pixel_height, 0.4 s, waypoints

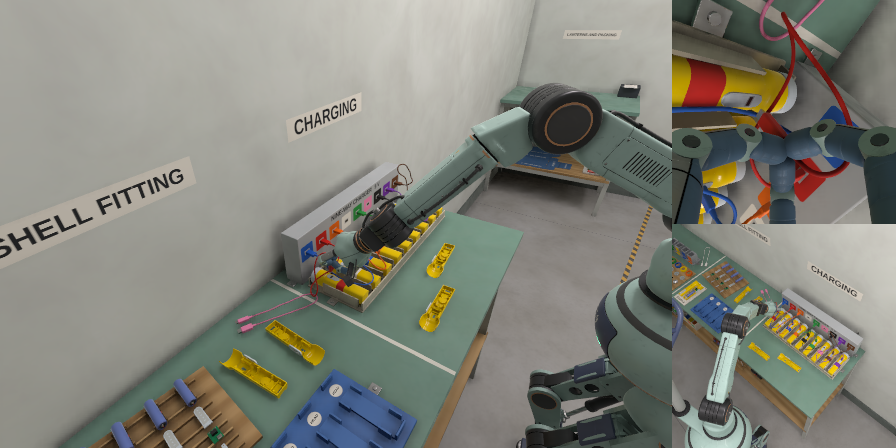R -36 582 733, -54 72 43, -60 -69 41, 0, tips 0 -6 131, 9 4 132, -9 3 132. Base. Camera 679, -2 53 85, 100 4 0

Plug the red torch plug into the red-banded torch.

R330262097500500500499t500507495i487494490m514493489 B500500500
